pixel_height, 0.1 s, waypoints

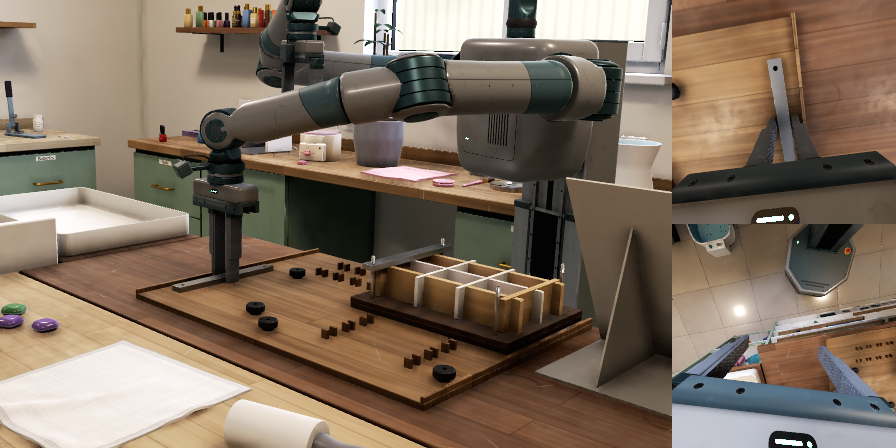R -74 152 1838, 0 100 0, 46 0 -89, 128. L -188 401 1428, 0 100 0, -73 0 69, 28. Base. Camera 425, 1 21 98, 100 -3 0

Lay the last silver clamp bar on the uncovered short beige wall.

R300116273500500500500 L224272024500500500472 B500500500
